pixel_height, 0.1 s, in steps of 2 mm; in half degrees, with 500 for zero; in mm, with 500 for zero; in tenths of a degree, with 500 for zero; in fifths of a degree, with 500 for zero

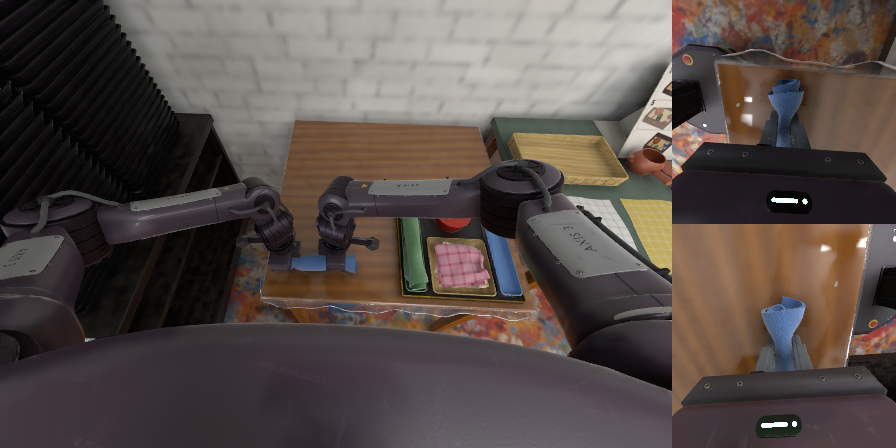R 2 708 281, 0 100 0, -5 0 -100, 22. L -133 708 278, 0 100 0, 6 0 100, 15. Base. Head 3 60. Camera 1432, 0 87 50, 100 0 0

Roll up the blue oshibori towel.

R336258373500500500498 L287258374500499500498 B500500500
